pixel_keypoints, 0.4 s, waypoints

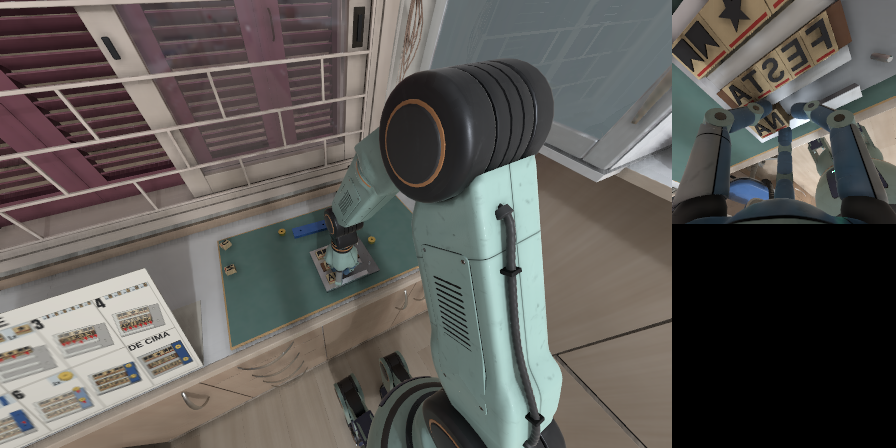R 14 157 714, -1 67 74, 78 47 -41, 27, tips 0 -24 147, 15 9 145, -19 13 147. Base. Camera 685, 0 -66 -75

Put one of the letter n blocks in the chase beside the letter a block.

R504539499499567497507577502t500501499i500501500m501498499 B500500500
